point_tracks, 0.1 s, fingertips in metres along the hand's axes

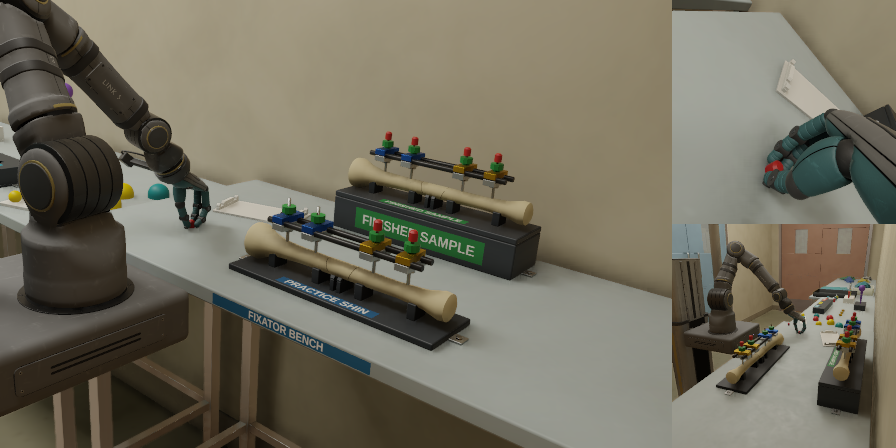R -282 -4 1283, -7 95 31, 61 -20 76, 5, tips 13 31 105, 20 50 105, 5 49 105. Base. Camera 423, 7 -95 -31
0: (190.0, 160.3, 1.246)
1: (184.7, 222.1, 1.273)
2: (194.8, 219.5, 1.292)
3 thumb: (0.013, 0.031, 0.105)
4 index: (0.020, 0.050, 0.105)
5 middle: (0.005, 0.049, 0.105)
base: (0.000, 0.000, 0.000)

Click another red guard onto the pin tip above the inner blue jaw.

0: (190.2, 158.2, 1.245)
1: (185.9, 219.8, 1.274)
2: (194.0, 217.8, 1.289)
3 thumb: (0.014, 0.043, 0.101)
4 index: (0.019, 0.045, 0.104)
5 middle: (0.005, 0.044, 0.103)
